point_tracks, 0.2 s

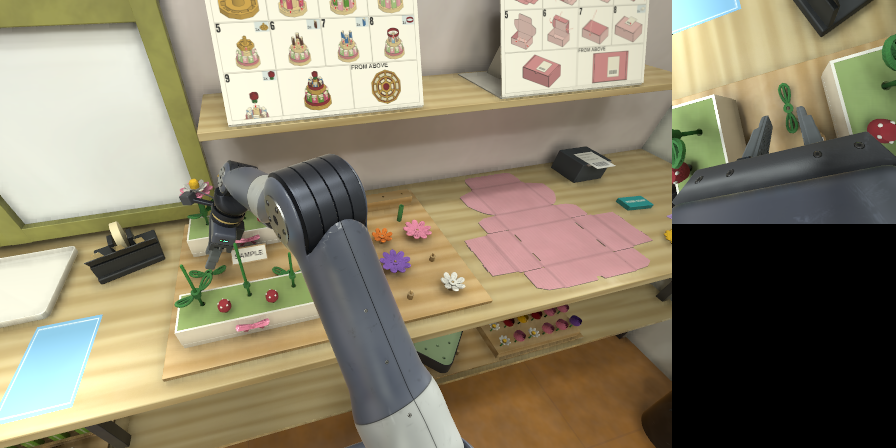R -295 78 754, -45 74 49, -27 -64 71, 38. Base. Head -14 41. Camera 634, 0 -75 -66
0: (224.4, 217.8, 0.695)
1: (209.9, 264.9, 0.733)
2: (210.1, 247.3, 0.775)
base: (0.000, 0.000, 0.000)
head: (-0.247, 0.719)

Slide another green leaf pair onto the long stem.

0: (226.9, 220.9, 0.706)
1: (210.8, 266.4, 0.744)
2: (211.8, 248.8, 0.786)
